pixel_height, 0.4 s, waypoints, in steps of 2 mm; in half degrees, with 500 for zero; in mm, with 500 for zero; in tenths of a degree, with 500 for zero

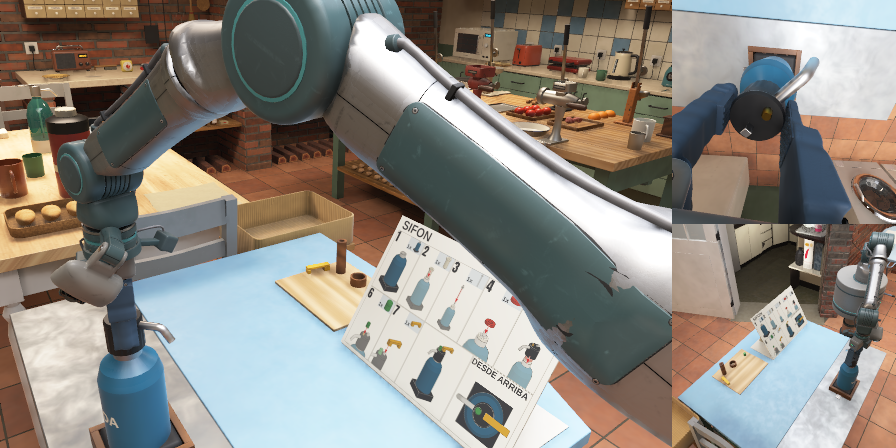R -281 455 630, 0 100 0, 39 0 -92, 52. Base. Camera 1496, 1 40 92, 100 -3 0

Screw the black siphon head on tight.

R119337520500536500491 B501500500
